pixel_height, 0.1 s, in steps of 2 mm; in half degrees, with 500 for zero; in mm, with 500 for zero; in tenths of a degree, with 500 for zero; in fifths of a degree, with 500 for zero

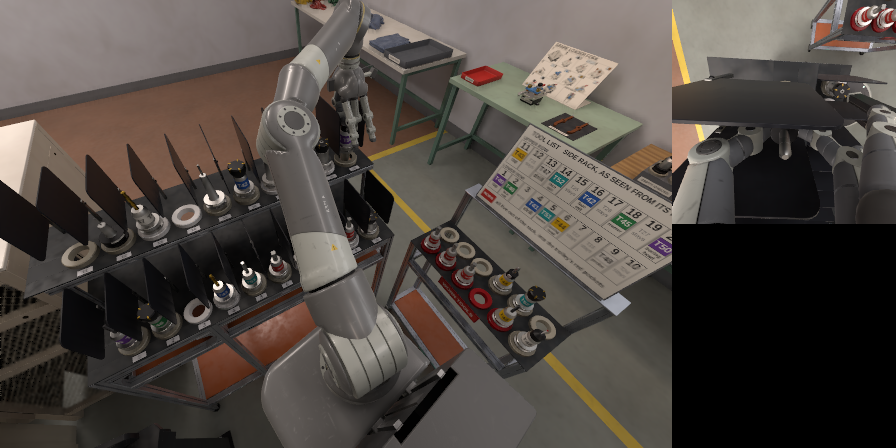R 34 495 801, 0 100 0, 49 0 -87, 27, tips 0 -26 176, 30 108 170, 0 24 178, -30 104 173. Base. Head -40 52. Camera 1842, 0 79 61, 100 0 0

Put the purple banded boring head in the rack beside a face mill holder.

R345127666500500500486t500526489i500501500m500460480r500497502 B500500500
